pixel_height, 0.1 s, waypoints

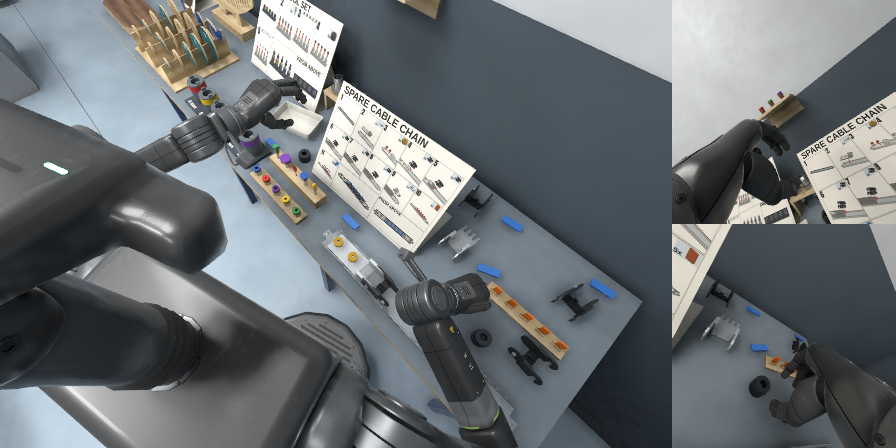R 263 711 181, 22 98 1, 91 -21 36, 21, tips 15 22 124, 15 72 125, 7 43 74, -10 40 66, -22 39 60. L -111 487 545, 50 71 50, -50 71 -50, 41, tips 15 -19 124, 24 -75 125, 6 -74 125, -10 -40 66, -22 -39 59. Base. Camera 817, -3 88 46, 100 3 0

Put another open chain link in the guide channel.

R498319097503565507499t500499500i500500500m500500500r500500500l500501499 L293109330500500500501t500500500i501500501m500499500r500500499l500500500 B500500500
